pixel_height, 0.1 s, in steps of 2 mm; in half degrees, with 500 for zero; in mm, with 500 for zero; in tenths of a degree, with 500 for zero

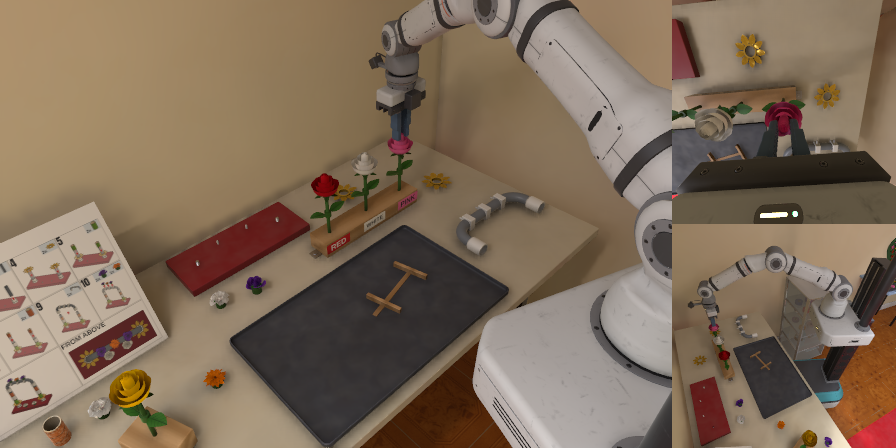R 112 629 1088, 0 100 1, 75 -1 66, 16. Base. Camera 1553, -4 63 77, 100 6 0

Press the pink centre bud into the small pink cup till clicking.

R399133460500500500497 B500500500
